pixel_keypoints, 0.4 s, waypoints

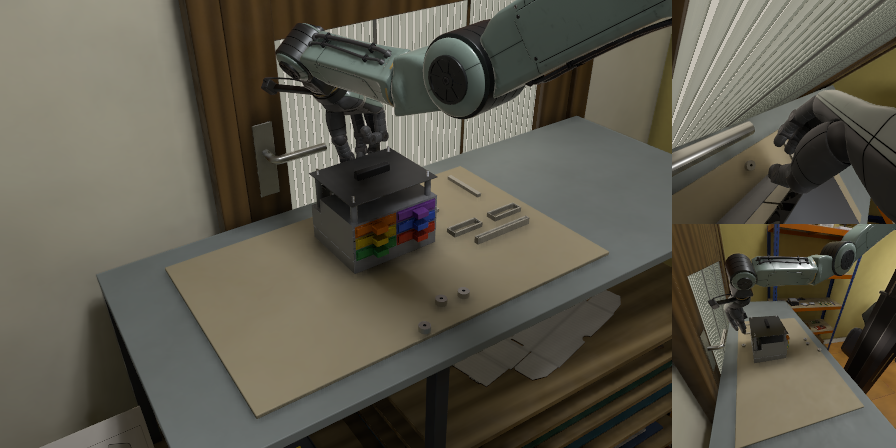R 42 -119 1205, 17 90 41, 56 -43 71, 26, tips 19 34 149, 31 79 150, 8 79 150, -13 49 80. Base. Camera 654, -6 -85 -53

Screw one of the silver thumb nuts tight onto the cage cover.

R512369533517463534528451530t500500500i500500500m500500500r500500500
